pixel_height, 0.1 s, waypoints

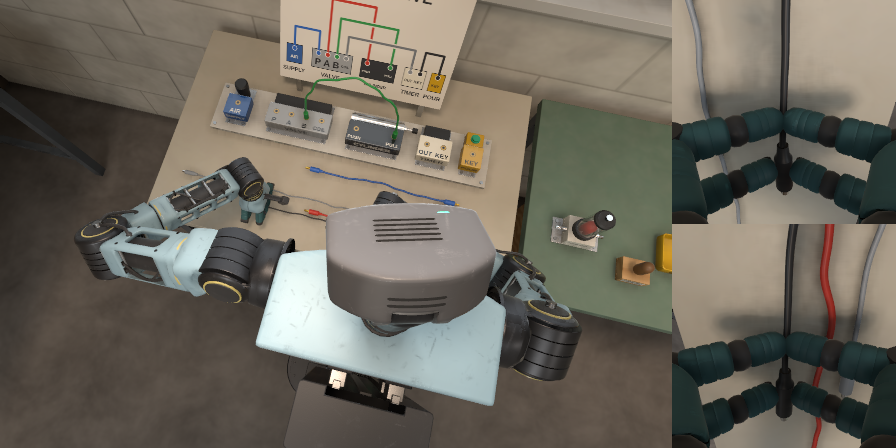R 111 1110 284, 0 100 1, 24 -1 97, 0, tips 19 -6 109, 19 8 109, -19 12 108, -19 -11 108. L -201 1110 364, 0 100 2, -25 2 -97, 0, tips 19 6 109, 19 -8 109, -19 -11 109, -19 11 108. Base. Camera 1136, 0 96 27, 100 0 0

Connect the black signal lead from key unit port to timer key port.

R377229053515500496500t500505497i500494496m500496498r500505497 L259200053515500497501t500496497i500506496m500506496r500495496 B500499500
